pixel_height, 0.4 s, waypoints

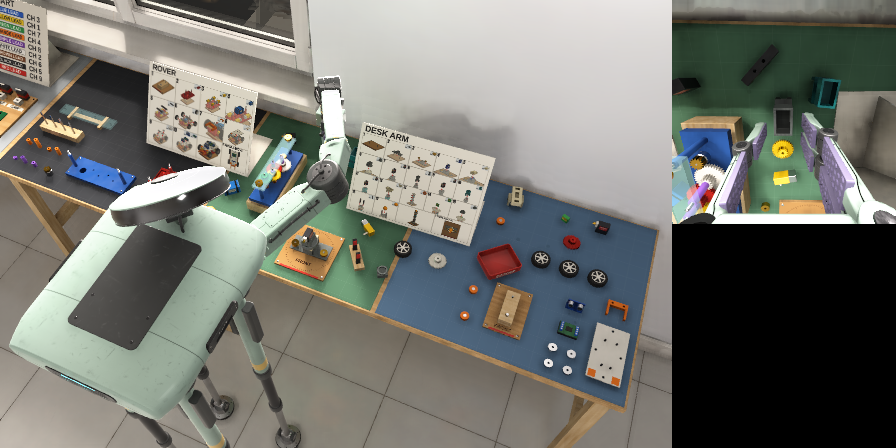R -63 1551 1422, 0 100 -1, 92 0 -40, 44. Base. Camera 1669, -3 82 57, 100 3 0

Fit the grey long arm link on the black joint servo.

R332150076501500500500 B500500500
